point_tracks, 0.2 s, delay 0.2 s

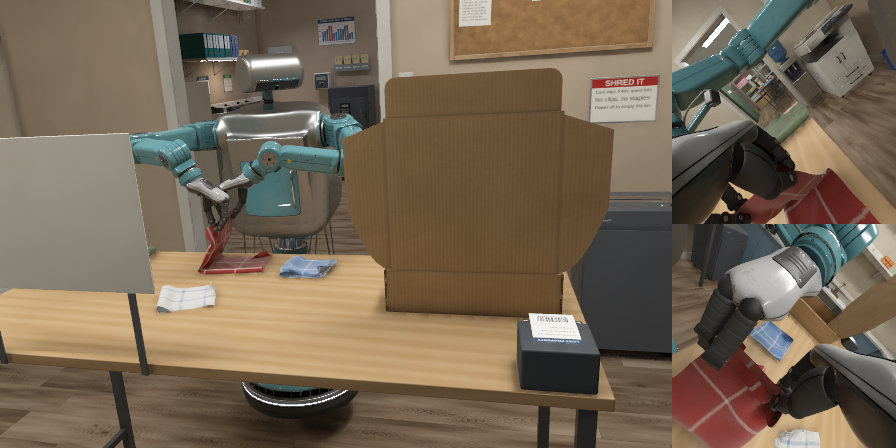R -326 7 1547, 0 96 27, 97 7 -25, 0, tips 15 39 125, 21 51 126, 5 49 126. L -306 -27 1641, -13 94 30, 98 17 -11, 1, tips 15 -41 123, 21 -55 124, 4 -58 124. Base. Camera 536, -7 -96 -27
0: (213.4, 182.6, 1.515)
1: (212.7, 225.3, 1.550)
2: (219.3, 225.8, 1.545)
3: (0.015, 0.039, 0.125)
4: (0.021, 0.051, 0.126)
5: (0.005, 0.049, 0.126)
10: (233.1, 173.5, 1.605)
11: (233.4, 214.2, 1.640)
12: (226.4, 212.9, 1.642)
13: (0.015, -0.041, 0.123)
14: (0.021, -0.055, 0.124)
15: (0.004, -0.058, 0.124)
base: (0.000, 0.000, 0.000)

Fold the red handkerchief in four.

0: (224.7, 184.9, 1.510)
1: (221.1, 227.3, 1.546)
2: (227.8, 228.2, 1.541)
3: (0.016, 0.053, 0.120)
4: (0.020, 0.041, 0.122)
5: (0.005, 0.046, 0.124)
10: (243.2, 176.1, 1.600)
11: (241.0, 216.5, 1.636)
12: (234.4, 214.9, 1.638)
13: (0.016, -0.045, 0.121)
14: (0.021, -0.052, 0.123)
15: (0.004, -0.056, 0.123)
